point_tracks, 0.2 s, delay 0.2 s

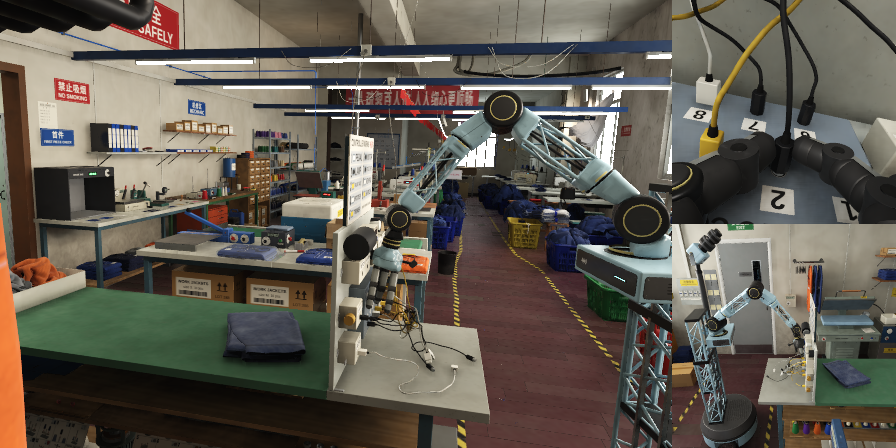R 140 245 1619, -23 96 15, -4 15 -99, 9, tips 0 -17 175, 30 94 177, 0 15 177, -30 97 176. Base. Camera 702, 3 -99 -15
0: (385.2, 261.7, 1.601)
1: (376.2, 294.2, 1.633)
2: (376.7, 296.7, 1.604)
3: (0.000, -0.017, 0.175)
4: (0.030, 0.094, 0.177)
5: (0.000, 0.015, 0.177)
6: (-0.030, 0.097, 0.176)
base: (0.000, 0.000, 0.000)

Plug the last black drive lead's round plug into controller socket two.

0: (385.0, 261.5, 1.599)
1: (375.8, 294.3, 1.627)
2: (376.1, 296.1, 1.607)
3: (0.000, -0.012, 0.174)
5: (0.000, 0.008, 0.175)
6: (-0.030, 0.096, 0.176)
